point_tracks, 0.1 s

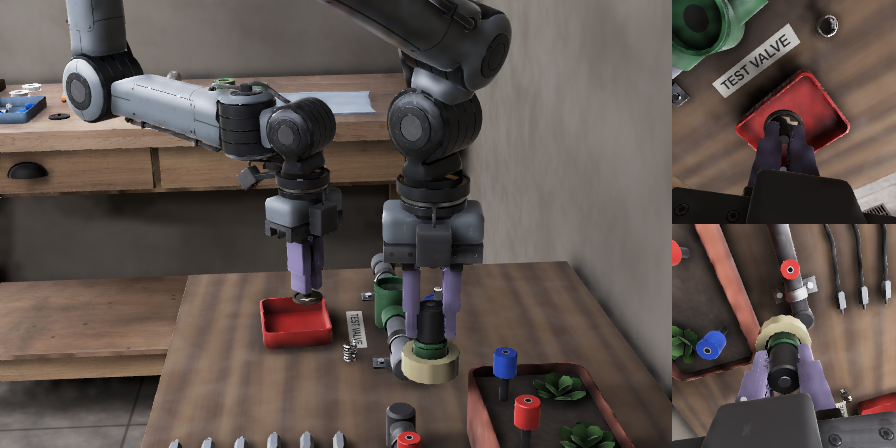R 96 98 912, 2 94 35, -100 -1 7, 27. L -39 75 1205, 2 94 35, -69 26 -68, 11. Base. Camera 555, -2 -94 -34
0: (431.9, 208.2, 0.870)
1: (453.1, 320.8, 0.910)
2: (406.4, 320.2, 0.913)
10: (302.6, 194.2, 1.163)
11: (297.4, 283.2, 1.194)
12: (313.7, 276.2, 1.215)
base: (0.000, 0.000, 0.000)

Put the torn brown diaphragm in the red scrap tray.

0: (432.3, 207.8, 0.870)
1: (448.8, 320.4, 0.910)
2: (411.8, 319.9, 0.913)
10: (290.8, 201.7, 1.167)
11: (286.9, 289.9, 1.199)
12: (301.4, 283.6, 1.217)
